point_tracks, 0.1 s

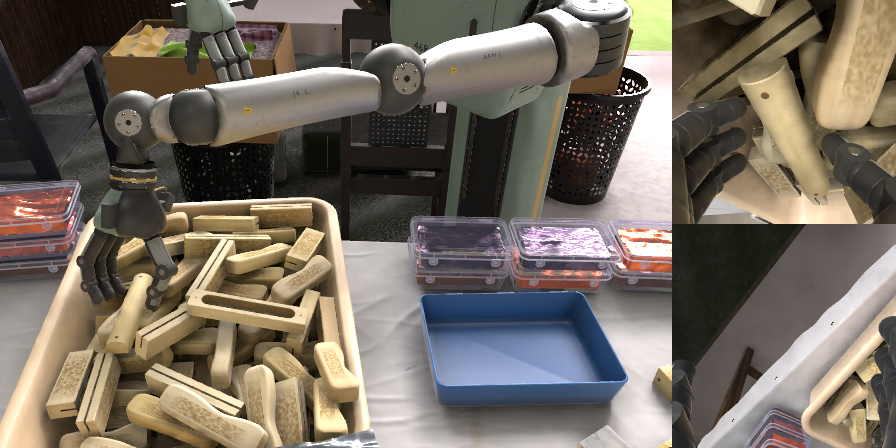R -209 -251 1045, 0 82 58, 66 43 -61, 126, tips 0 -75 145, 23 74 147, 0 74 147, -23 74 147. L -281 95 830, -10 97 20, 94 16 -30, 53, tips 0 36 145, 23 -35 146, 0 -35 146, -23 -35 146. Camera 640, 0 -82 -57
0: (204.6, 5.0, 0.976)
1: (191.2, 65.1, 1.089)
2: (237.5, 89.1, 1.000)
3: (0.000, -0.075, 0.145)
4: (0.023, 0.074, 0.147)
5: (0.000, 0.074, 0.147)
6: (-0.023, 0.074, 0.147)
10: (131.7, 206.4, 0.806)
11: (151.8, 297.9, 0.819)
12: (106.9, 287.5, 0.841)
13: (0.000, 0.036, 0.145)
14: (0.023, -0.035, 0.146)
15: (0.000, -0.035, 0.146)
16: (-0.023, -0.035, 0.146)

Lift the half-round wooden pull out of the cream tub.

0: (205.0, 4.9, 0.976)
1: (191.5, 64.9, 1.090)
2: (237.7, 89.0, 1.001)
10: (131.9, 211.5, 0.809)
11: (151.8, 302.7, 0.822)
12: (106.8, 292.2, 0.844)
